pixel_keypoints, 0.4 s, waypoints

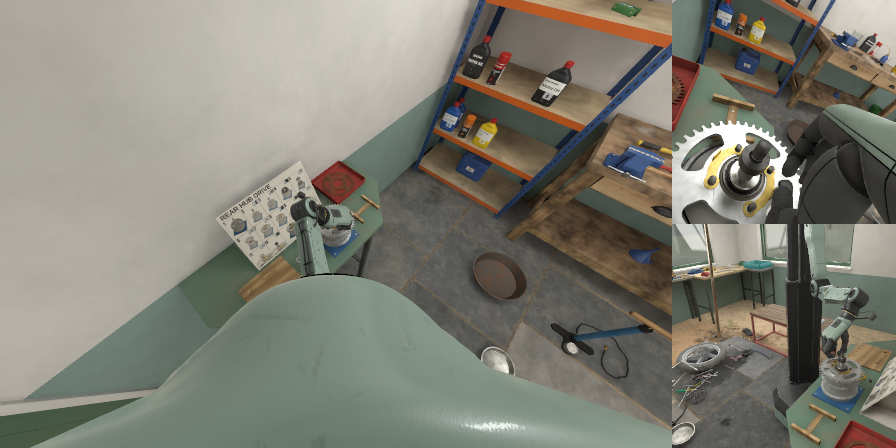R 6 4 973, -2 43 90, 94 -30 16, 4, tips 22 39 129, 24 73 130, 8 52 89, -13 48 80. Base. Head -3 58. Camera 992, 0 -53 -85

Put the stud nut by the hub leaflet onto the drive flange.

R493487472489509473497506476t500500500i500500500m500500500r500500499 B500500500
